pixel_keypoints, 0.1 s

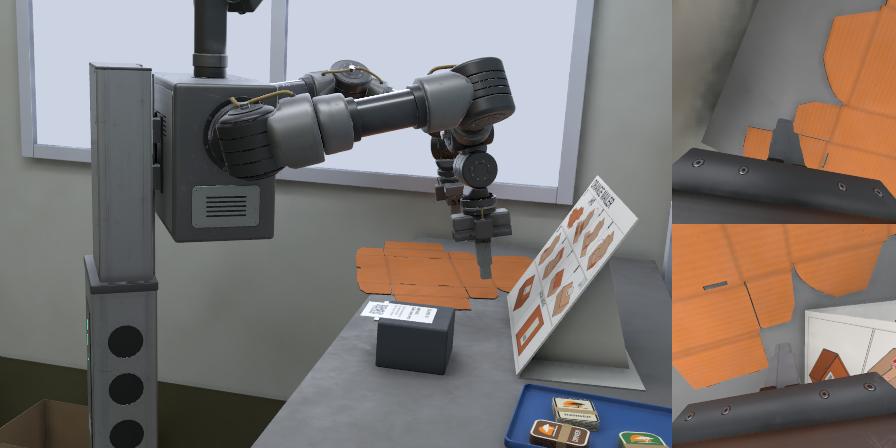R 297 96 1647, 13 98 16, 99 -12 -3, 0. L 299 8 2049, 13 95 28, 0 28 -96, 0. Base. Camera 500, 4 -98 -22

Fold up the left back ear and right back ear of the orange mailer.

R639507507 L614456500619526502618523502 B500500500
